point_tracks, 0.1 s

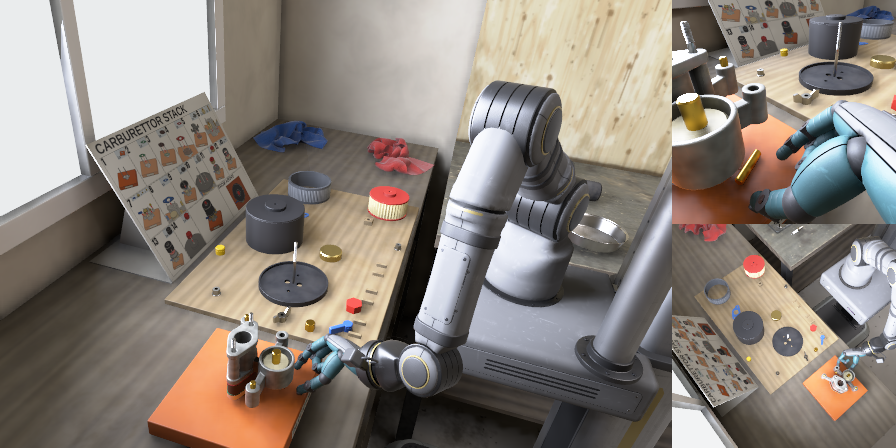R -52 229 734, -78 59 21, -15 -50 85, 21, tips 13 16 105, 13 63 106, 6 37 62. Base. Camera 1430, 9 -87 -49
0: (363.6, 331.1, 0.708)
1: (302.1, 385.3, 0.716)
2: (299.5, 364.3, 0.751)
3: (0.013, 0.016, 0.105)
4: (0.013, 0.063, 0.106)
5: (0.006, 0.037, 0.062)
base: (0.000, 0.000, 0.000)

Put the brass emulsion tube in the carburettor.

0: (369.5, 347.2, 0.687)
1: (300.4, 391.3, 0.705)
2: (302.8, 369.5, 0.742)
3: (0.013, 0.015, 0.105)
base: (0.000, 0.000, 0.001)
